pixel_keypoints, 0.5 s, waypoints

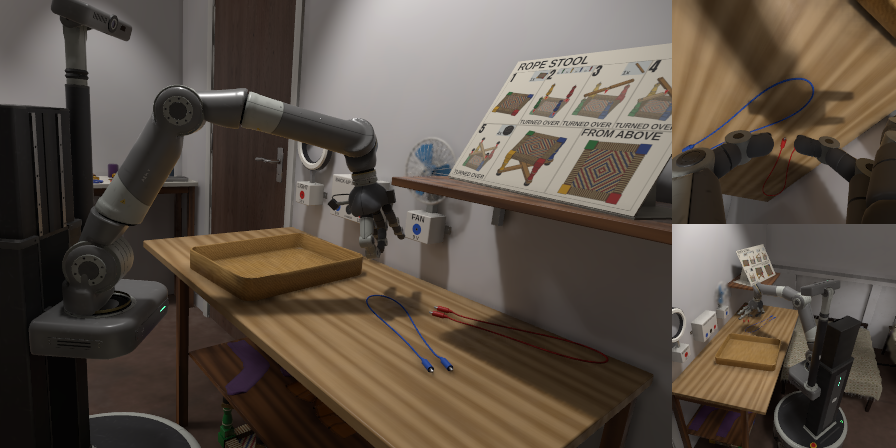R 105 72 1109, 20 96 19, 35 -25 90, 22, tips 0 -24 158, 30 122 160, 0 22 160, -30 122 160. Base. Camera 439, 8 -97 -22

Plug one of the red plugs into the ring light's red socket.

R579515505591587500596579491t500500500i500504496m500500500r500504496 B500500500
